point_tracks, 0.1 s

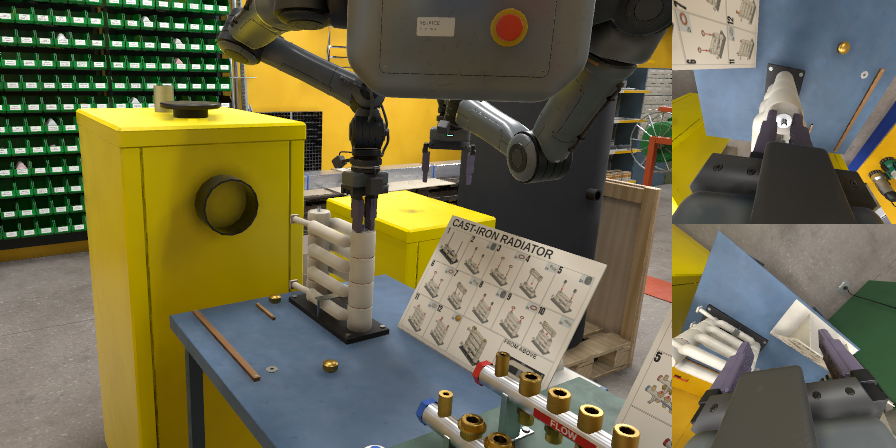R 273 -113 1468, -3 97 26, 98 7 -17, 94. L 61 2 1338, -3 97 26, -86 11 -50, 22. Base. Camera 608, 3 -97 -26
0: (449.4, 128.1, 1.437)
1: (422.4, 175.8, 1.478)
2: (469.4, 178.5, 1.458)
10: (364.5, 171.3, 1.308)
11: (354.6, 225.1, 1.328)
12: (370.1, 223.1, 1.349)
base: (0.000, 0.000, 0.000)

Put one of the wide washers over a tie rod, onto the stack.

0: (449.4, 128.0, 1.437)
1: (422.5, 175.7, 1.478)
2: (469.4, 178.4, 1.458)
10: (364.5, 171.3, 1.308)
11: (352.1, 225.5, 1.325)
12: (372.4, 222.7, 1.352)
